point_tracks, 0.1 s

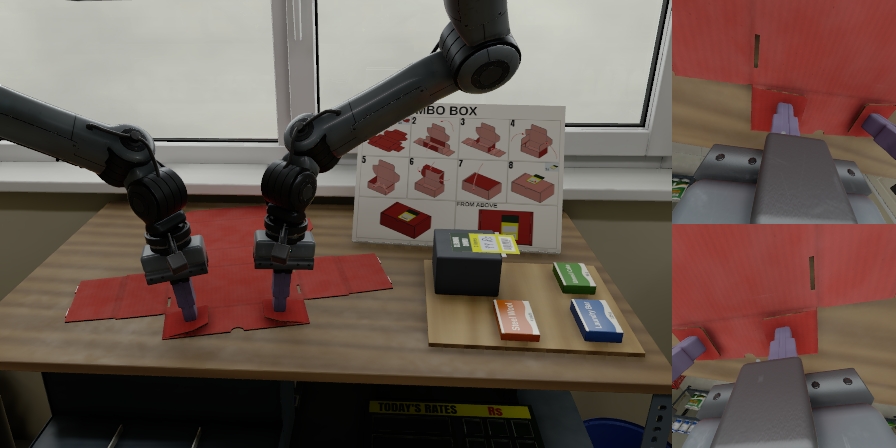R -95 131 1040, -11 92 38, 98 3 21, 0. L -241 143 1018, 13 90 42, 98 -19 11, 0. Base. Camera 561, -1 -91 -41
0: (283.9, 236.0, 0.995)
1: (272.6, 300.8, 1.038)
2: (284.4, 300.9, 1.042)
10: (170.9, 245.8, 0.968)
11: (194.8, 308.7, 1.019)
12: (182.6, 311.2, 1.017)
base: (0.000, 0.000, 0.000)

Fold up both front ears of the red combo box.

0: (291.2, 231.4, 0.993)
1: (275.2, 296.0, 1.035)
2: (287.0, 296.7, 1.040)
10: (162.7, 242.2, 0.963)
11: (191.3, 304.2, 1.015)
12: (179.2, 307.4, 1.013)
